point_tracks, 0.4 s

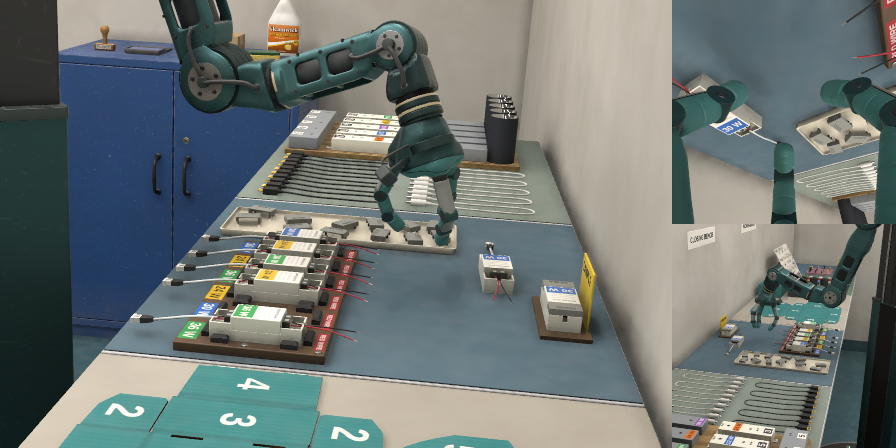R 127 -4 1352, 8 83 55, -38 -48 79, 63, tips 0 -39 153, 35 20 152, -34 20 152. Base. Camera 462, 5 -96 -28
0: (424.3, 144.3, 1.286)
1: (440.6, 235.1, 1.320)
2: (413.4, 206.2, 1.385)
3: (0.000, -0.039, 0.153)
4: (0.035, 0.020, 0.152)
5: (-0.034, 0.020, 0.152)
base: (0.000, 0.000, 0.000)

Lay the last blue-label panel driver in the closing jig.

0: (494.8, 153.7, 1.312)
1: (506.4, 238.6, 1.360)
2: (458.6, 213.8, 1.403)
